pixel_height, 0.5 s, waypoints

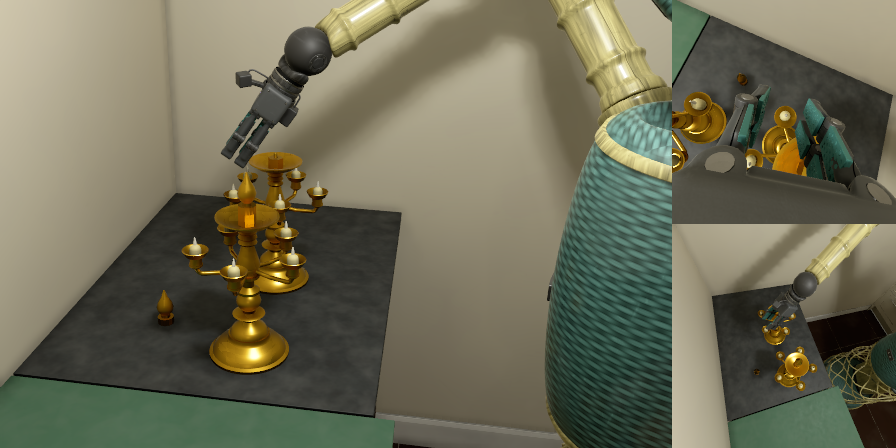R -169 460 1337, -56 83 3, 4 0 100, 44. Camera 772, 1 42 91, 100 -3 0

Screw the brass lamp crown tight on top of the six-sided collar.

R200195239505441472503
